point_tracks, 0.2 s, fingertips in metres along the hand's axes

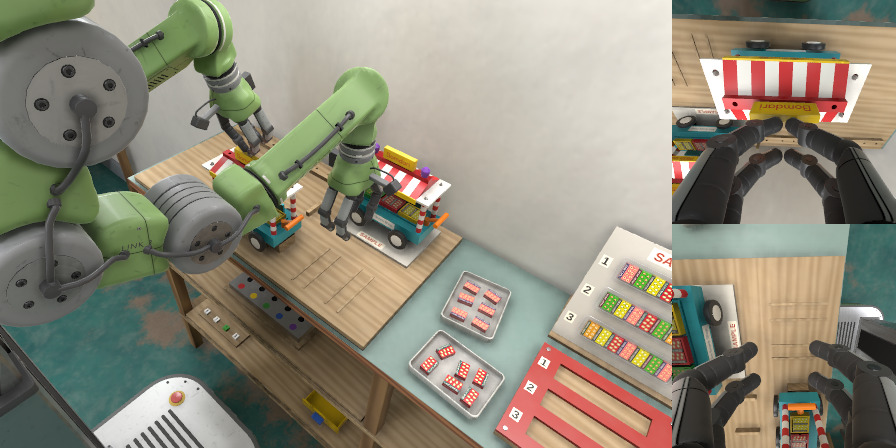R 26 -8 828, -5 72 69, -64 51 -57, 51, tips 19 -33 146, 18 33 147, -18 34 147, -18 -33 147. L -164 -163 876, 16 53 83, -77 -46 44, 2, tips 18 8 147, 18 -9 147, -18 -9 147, -18 8 147. Base. Camera 732, 4 -72 -69
0: (354.0, 167.3, 0.745)
1: (360.5, 209.5, 0.849)
2: (337.0, 228.7, 0.808)
3 thumb: (0.019, -0.033, 0.146)
4 index: (0.018, 0.033, 0.147)
5 middle: (-0.018, 0.034, 0.147)
6 ring: (-0.018, -0.033, 0.147)
10: (230.6, 94.2, 0.777)
11: (248.5, 139.0, 0.881)
12: (256.0, 143.1, 0.871)
13 thumb: (0.018, 0.008, 0.147)
14 index: (0.018, -0.009, 0.147)
15 middle: (-0.018, -0.009, 0.147)
16 ring: (-0.018, 0.008, 0.147)
base: (0.000, 0.000, 0.000)

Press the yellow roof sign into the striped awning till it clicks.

0: (354.0, 167.2, 0.745)
1: (360.5, 209.5, 0.849)
2: (337.1, 228.6, 0.808)
5 middle: (-0.018, 0.033, 0.147)
10: (230.6, 95.5, 0.778)
11: (248.9, 140.2, 0.882)
12: (255.8, 144.0, 0.873)
13 thumb: (0.018, 0.003, 0.146)
14 index: (0.018, -0.002, 0.145)
15 middle: (-0.018, -0.002, 0.145)
16 ring: (-0.018, 0.002, 0.145)
